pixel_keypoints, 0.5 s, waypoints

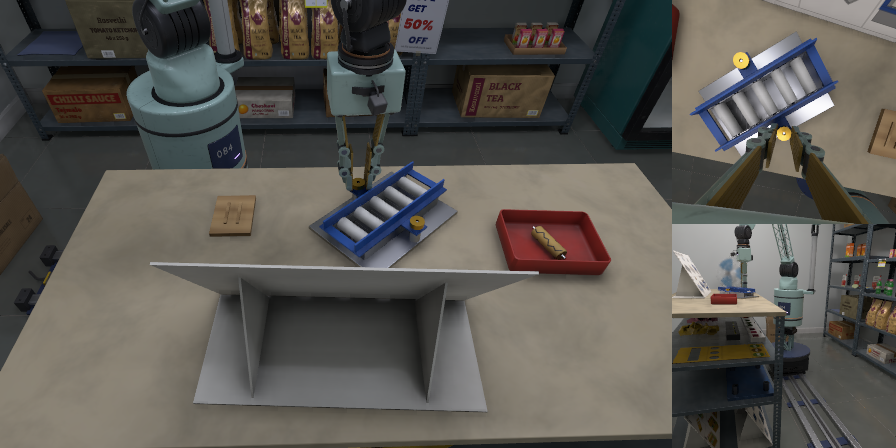R 45 -96 904, -1 71 71, -99 7 -9, 26. Base. Camera 1495, 1 -70 -71

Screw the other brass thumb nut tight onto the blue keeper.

R524350498529433487514421510 B500500500
